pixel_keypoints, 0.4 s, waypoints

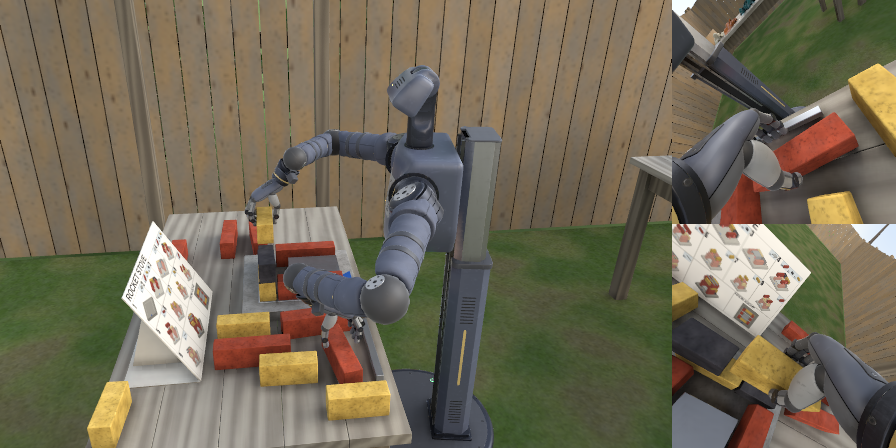R -226 -10 1728, 0 91 42, -99 7 -15, 44, tips 16 18 124, 20 77 125, 4 77 126, -13 77 121, -27 76 109. L 14 298 1399, 0 90 43, -95 13 -28, 65, tips 15 -6 125, 21 -86 125, 4 -86 125, -13 -86 121, -28 -85 109. Base. Camera 951, 0 -90 -43

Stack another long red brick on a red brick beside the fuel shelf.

R427463512437515510421516513t499531491i500483497m500490497r500497500l500499500 L506632513492693513518685511t500494500i500508500m500508500r500508500l500509500 B500500500
